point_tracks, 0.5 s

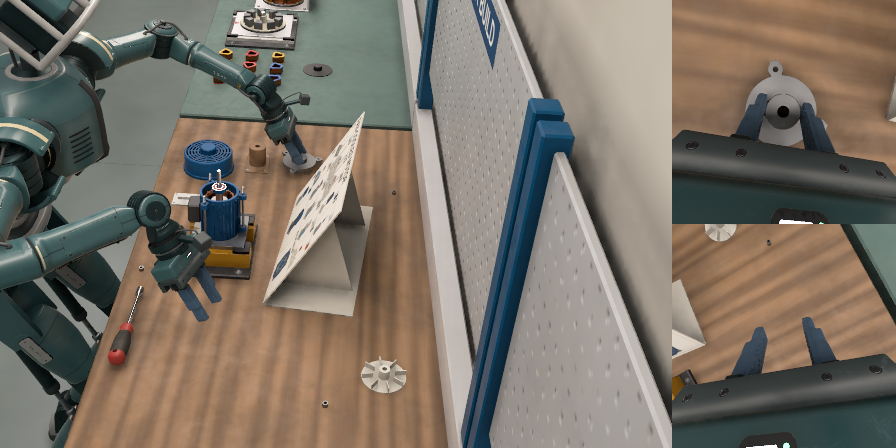R -230 146 1559, 42 82 38, -31 53 -79, 45. L -95 -182 2301, 45 76 47, -11 56 -82, 41. Base. Camera 1211, 6 -82 -57
0: (173.4, 250.1, 1.513)
1: (214.1, 293.6, 1.584)
2: (198.7, 315.3, 1.533)
10: (277.3, 117.0, 2.245)
11: (297.4, 160.0, 2.276)
12: (300.7, 148.4, 2.326)
base: (0.000, 0.000, 0.000)

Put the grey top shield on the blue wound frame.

0: (173.2, 250.1, 1.513)
1: (214.0, 293.6, 1.584)
2: (198.6, 315.3, 1.533)
10: (270.9, 87.6, 2.168)
11: (291.5, 131.8, 2.201)
12: (295.3, 122.8, 2.241)
